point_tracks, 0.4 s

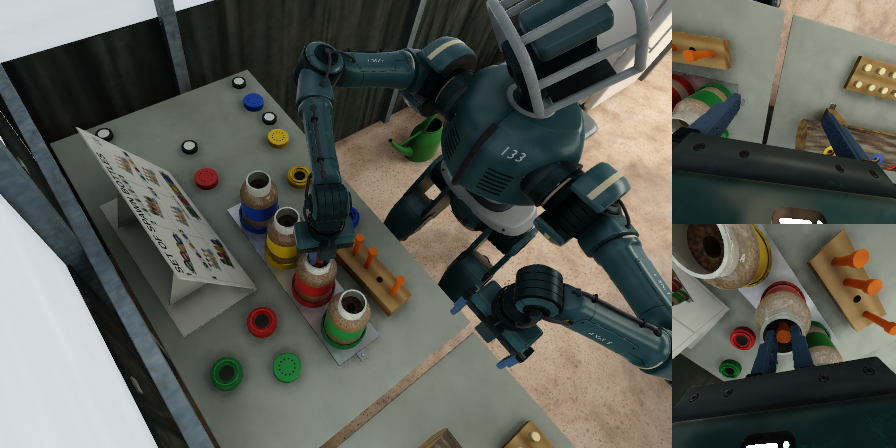R -35 70 927, -12 51 85, 97 -12 20, 19. L 263 203 801, -12 51 85, 59 72 -36, 110. Base. Camera 996, 12 -52 -85
0: (324.0, 227.8, 0.825)
1: (309.5, 257.5, 0.923)
2: (327.6, 255.0, 0.931)
10: (508.9, 311.4, 0.700)
11: (505.0, 363.9, 0.778)
12: (454.5, 305.9, 0.825)
base: (0.000, 0.000, 0.000)

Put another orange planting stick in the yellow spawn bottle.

0: (325.3, 223.3, 0.811)
1: (306.9, 254.4, 0.908)
2: (332.3, 251.0, 0.919)
10: (509.1, 311.4, 0.700)
11: (505.1, 363.8, 0.778)
12: (454.6, 305.8, 0.825)
